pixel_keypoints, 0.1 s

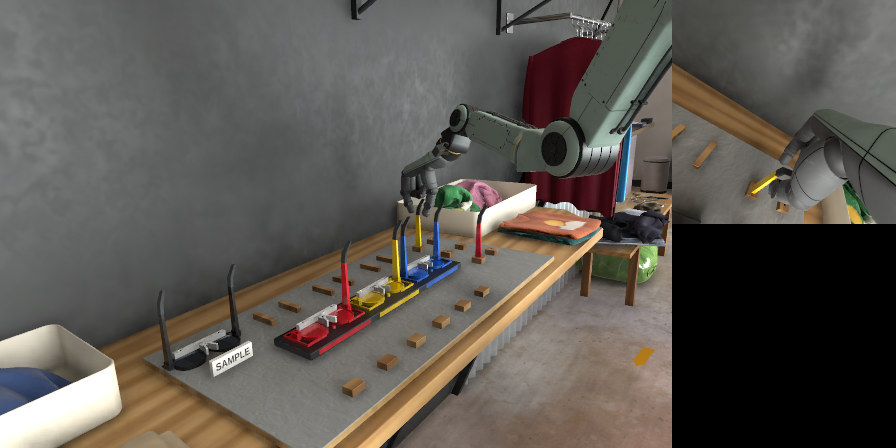R 215 -41 1295, 2 95 30, -67 -21 71, 14, tips 19 33 149, 20 80 150, 8 52 90, -13 49 80. Base. Camera 436, -5 -96 -26

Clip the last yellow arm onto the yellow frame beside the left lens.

R582415503587485501575480505t500500500i500501500m500500500r500500500 B500500500
